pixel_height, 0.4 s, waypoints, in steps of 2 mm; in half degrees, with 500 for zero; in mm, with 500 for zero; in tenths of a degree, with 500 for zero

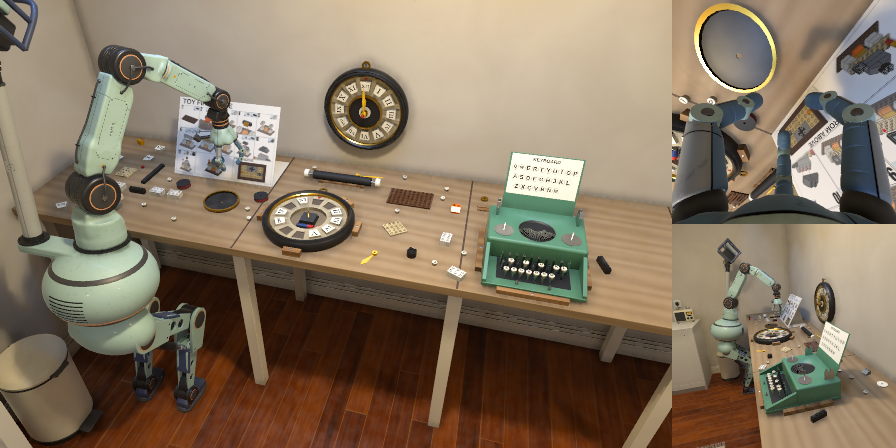R -415 961 1659, 1 100 0, 26 -1 96, 56, tips 0 -36 147, 31 18 147, -31 18 146. Base. Camera 1858, -1 60 80, 100 2 0

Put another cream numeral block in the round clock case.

R192152453500500501501t500499500i500500500m500500500 B500500500
